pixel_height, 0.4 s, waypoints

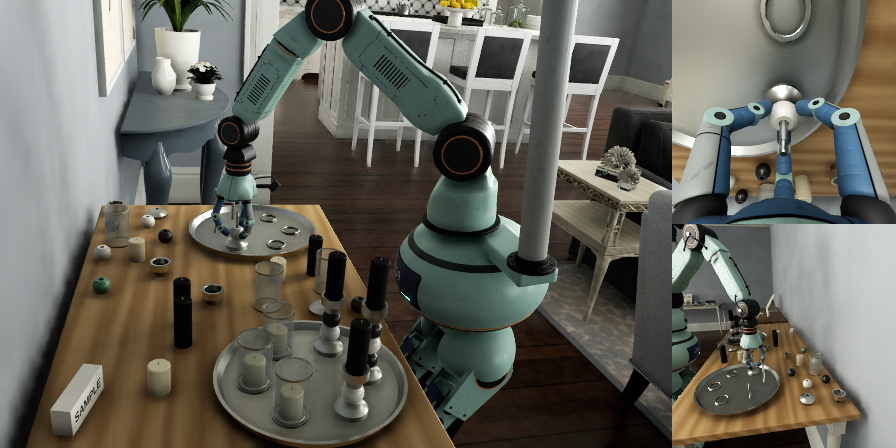R -190 601 1328, 1 100 0, -28 0 -96, 30, tips 0 -23 146, 20 11 146, -20 12 145. Base. Camera 650, 4 39 92, 100 -9 0

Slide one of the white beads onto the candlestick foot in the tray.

R236230048501499501514t500491500i507504500m493504500 B499500500
